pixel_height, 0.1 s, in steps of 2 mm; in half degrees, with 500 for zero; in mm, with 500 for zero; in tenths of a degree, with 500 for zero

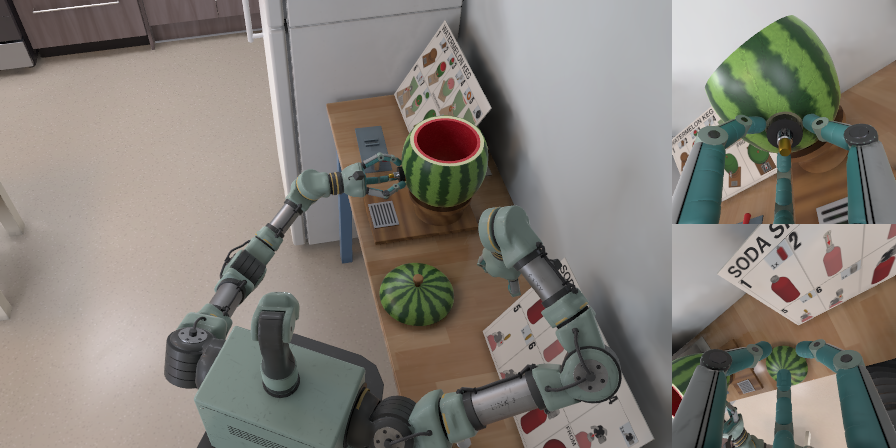R 325 1176 852, 22 94 26, -75 33 -57, 33, tips 0 -25 146, 21 12 146, -21 12 146. L 126 1317 1286, 98 0 17, 17 10 -98, 49, tips 0 33 146, 25 -17 146, -29 -17 146. Base. Camera 2286, -2 76 65, 100 3 0

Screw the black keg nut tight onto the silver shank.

R508274555500500500499t500500500i500500500m500500500 L397174485500500500502t500500500i506502501m500500500 B500500500
